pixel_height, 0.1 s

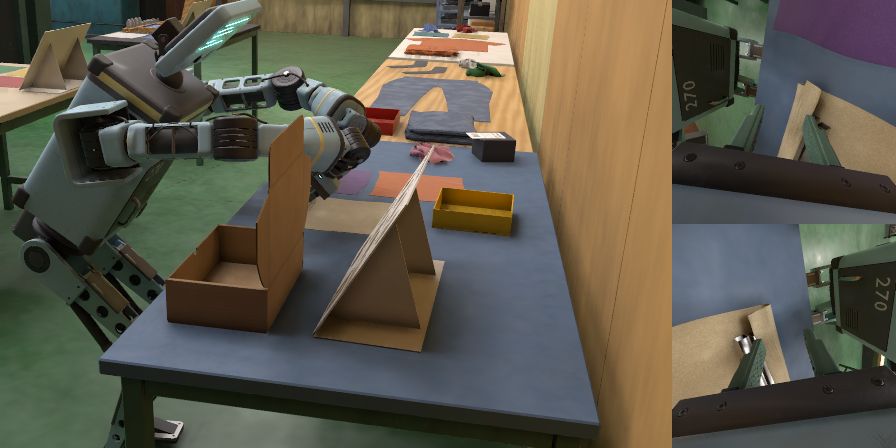R -94 605 1838, -72 69 12, -68 -73 13, 48. L -62 605 2003, -72 68 14, 67 73 -12, 48. Base. Camera 662, 1 34 94, 100 -3 0

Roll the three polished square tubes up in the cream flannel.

R286195061498500487503 L301177062497500487500 B500500500
